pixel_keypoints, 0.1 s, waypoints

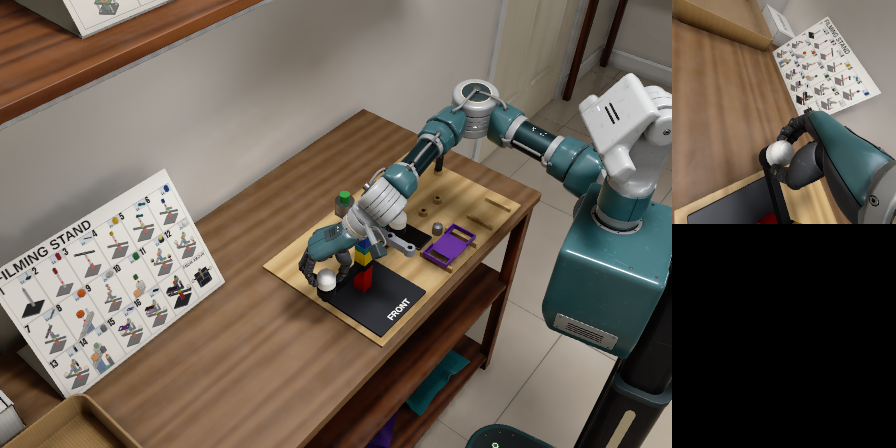R -19 111 1383, -1 70 71, -100 4 -6, 33, tips 15 23 124, 24 71 125, 6 71 125, -10 43 56, -22 42 51. Base. Camera 1179, 1 -73 -69

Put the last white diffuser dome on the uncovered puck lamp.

R490523503500581503481582504t500499500i500499500m500499500r500500500l500500500 B500500500
